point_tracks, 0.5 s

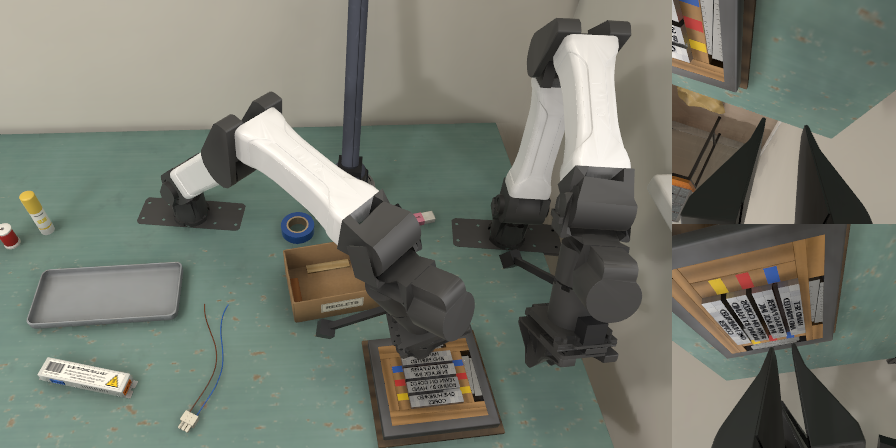R 118 180 783, 50 51 69, -12 -76 64, 14. L 287 188 768, -3 93 37, 98 -4 19, 30. Camera 795, 1 -65 -76
0: (380.2, 315.6, 0.699)
1: (420.2, 359.5, 0.772)
2: (415.2, 338.1, 0.794)
10: (554.5, 280.8, 0.723)
11: (555.0, 355.1, 0.772)
12: (522.8, 358.3, 0.763)

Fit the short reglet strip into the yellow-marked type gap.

0: (370.8, 296.6, 0.713)
1: (405.1, 357.8, 0.776)
2: (395.0, 310.2, 0.825)
10: (554.3, 280.7, 0.723)
11: (555.0, 355.1, 0.772)
12: (522.7, 358.3, 0.763)
